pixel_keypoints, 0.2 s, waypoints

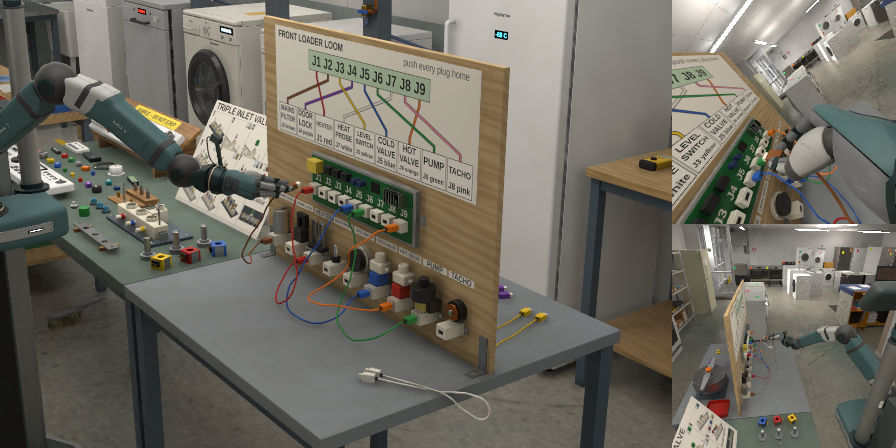R -113 -84 2287, 92 4 38, 35 37 -86, 6, tips 16 32 124, 15 60 126, 6 45 62. Base. Camera 995, -1 -94 -33

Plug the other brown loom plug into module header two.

R391439508440445508443448511t501508498i501492498m500500500 B500500500
